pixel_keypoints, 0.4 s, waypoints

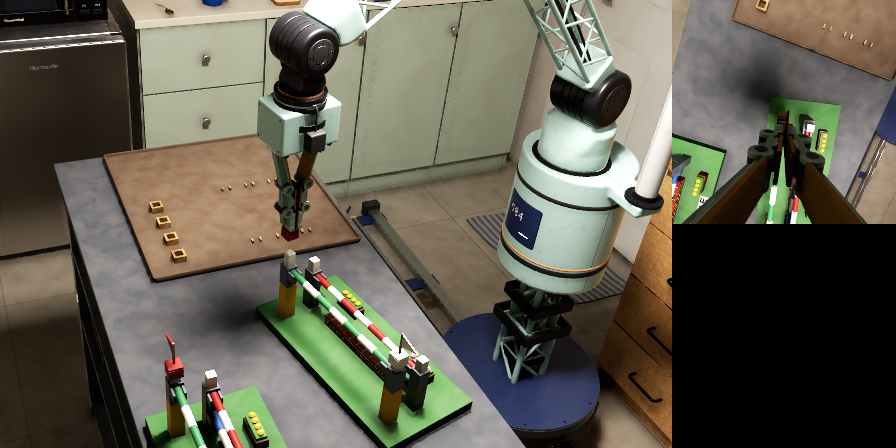R -81 -14 1514, -9 80 59, 81 -29 52, 2. Base. Camera 1122, 9 -81 -58

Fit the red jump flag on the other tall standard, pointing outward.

R460421505452505505459501503 B500500500
